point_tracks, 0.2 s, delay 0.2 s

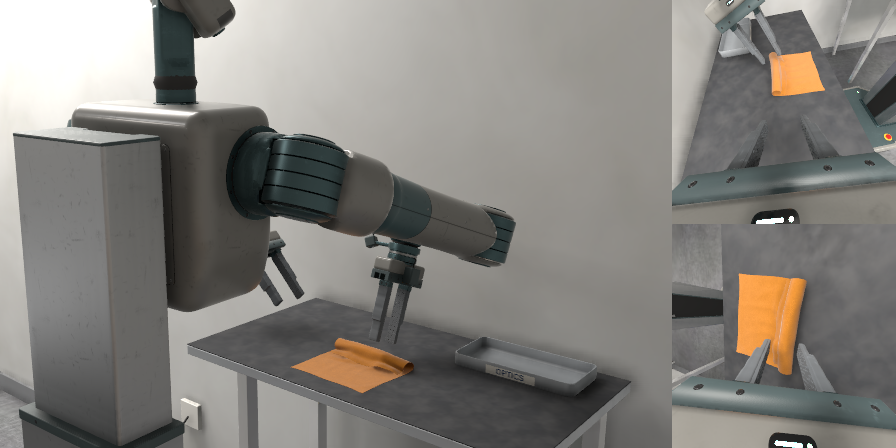R 103 242 1738, -23 97 -5, 62 19 76, 50. L -113 168 1885, 53 79 -30, -66 16 -73, 60. Base. Camera 677, 0 -98 -22
0: (395.4, 281.2, 1.743)
1: (373.0, 334.1, 1.711)
2: (391.9, 336.8, 1.764)
10: (261.0, 253.6, 1.921)
11: (274.3, 298.9, 1.856)
12: (298.7, 291.1, 1.914)
base: (0.000, 0.000, 0.000)

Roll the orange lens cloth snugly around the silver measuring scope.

0: (394.9, 297.1, 1.748)
1: (370.2, 348.4, 1.709)
2: (388.4, 353.2, 1.762)
10: (261.0, 253.6, 1.921)
11: (274.4, 298.9, 1.856)
12: (298.7, 291.1, 1.914)
